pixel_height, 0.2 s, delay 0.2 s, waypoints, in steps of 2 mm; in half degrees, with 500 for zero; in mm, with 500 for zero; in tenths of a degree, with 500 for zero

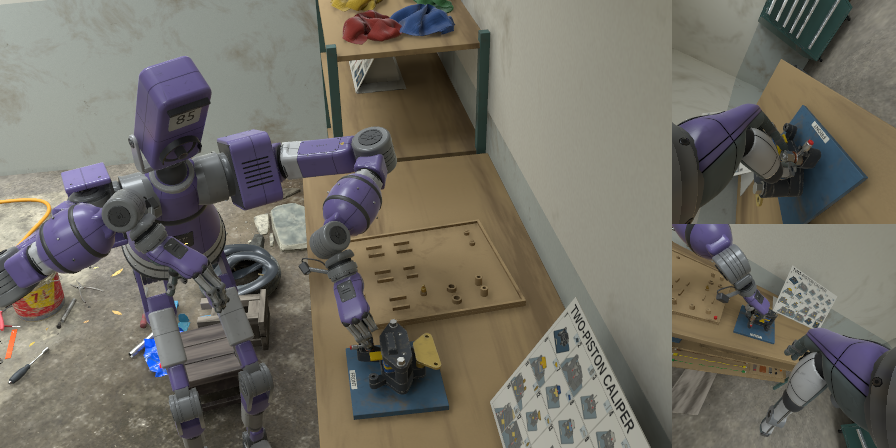R -343 925 1170, 1 100 0, 95 0 -32, 96, tips 15 -12 123, 21 106 124, 4 106 125, -13 107 122. L -15 1101 1214, 40 91 -3, -2 4 100, 11, tips 16 -28 124, 16 -65 125, 7 -44 67, -10 -41 59. Base. Camera 2014, -4 55 83, 100 7 0

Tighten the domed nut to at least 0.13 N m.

R195294545 L367337457499413500499t499500500i500499500m500500503r500501505 B500500500
